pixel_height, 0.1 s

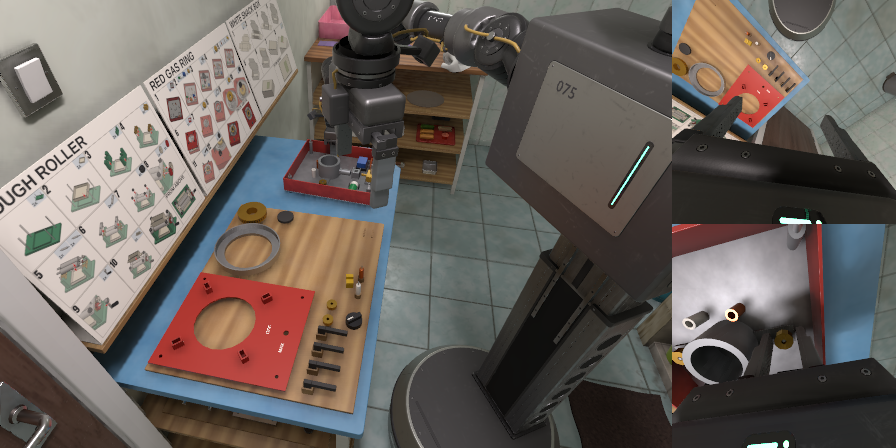R -1 742 1129, 1 100 -1, 24 1 97, 33. L 31 292 413, 0 100 0, 33 0 -94, 110. Base. Camera 779, 0 69 73, 100 0 0

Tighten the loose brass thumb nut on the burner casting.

R334155036500447500500 L359169487 B500500500
